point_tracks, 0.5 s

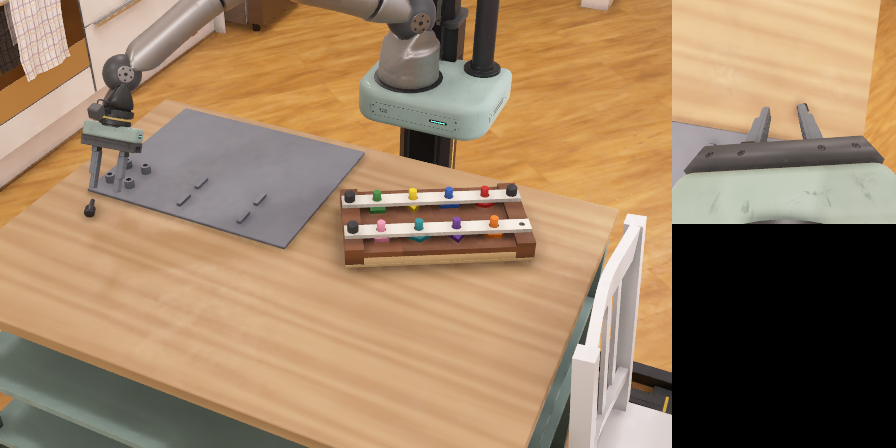R -464 -80 1818, -18 98 11, -98 -19 11, 39. Camera 1098, -1 -80 -60
0: (113.5, 124.1, 1.804)
1: (118.6, 185.8, 1.815)
2: (90.8, 180.4, 1.821)

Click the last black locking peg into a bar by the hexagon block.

0: (92.2, 129.6, 1.820)
1: (98.3, 190.6, 1.820)
2: (71.9, 186.6, 1.833)
